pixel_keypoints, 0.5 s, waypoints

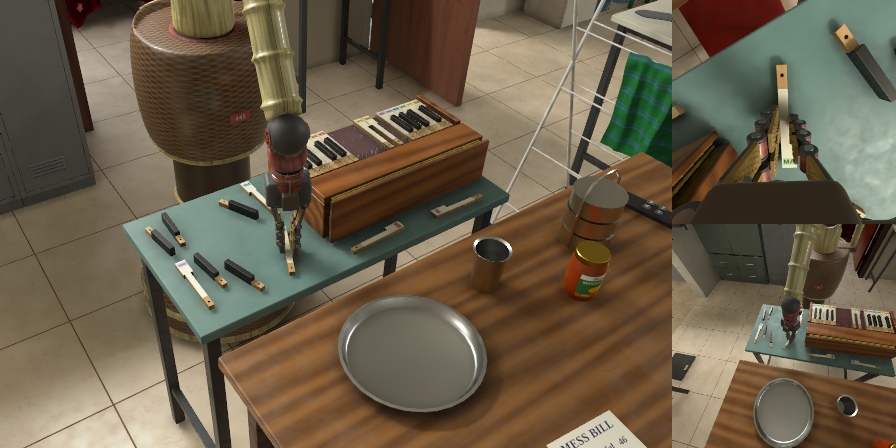R -104 43 1429, -4 77 64, -98 9 -17, 12. Base. Camera 975, 4 -77 -64

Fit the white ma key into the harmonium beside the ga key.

R453392452459464454449465455 B500500500
